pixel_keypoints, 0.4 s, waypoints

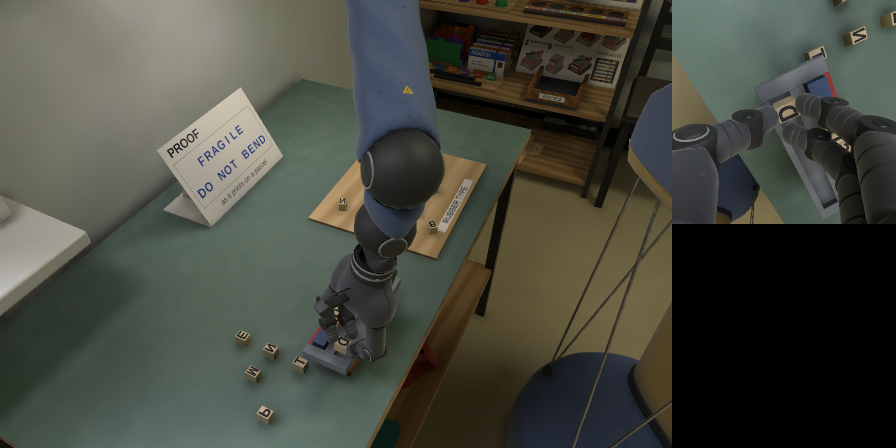R 19 181 856, -16 68 72, -55 -66 51, 9, tips 0 -17 176, 15 20 179, -15 9 175. Camera 797, -4 -75 -66

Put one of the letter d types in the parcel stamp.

R528610506516683507509668502t500508497i500485495m500500500
